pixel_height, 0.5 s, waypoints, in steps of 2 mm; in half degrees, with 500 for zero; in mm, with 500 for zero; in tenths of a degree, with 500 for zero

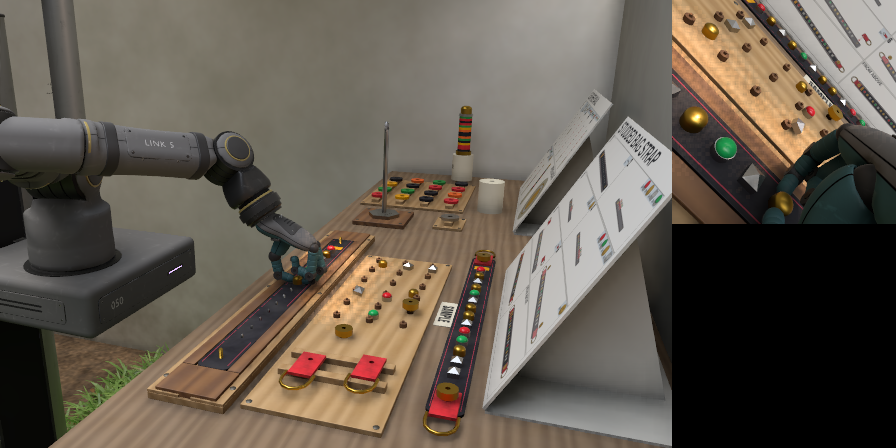R -52 345 839, 0 100 0, 95 0 -32, 5, tips 15 25 91, 16 49 92, 5 37 56. Base. Camera 1140, 0 28 96, 100 -1 0

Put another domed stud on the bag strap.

R292275404500500500511t499492501i499511500m500500501 B500500500
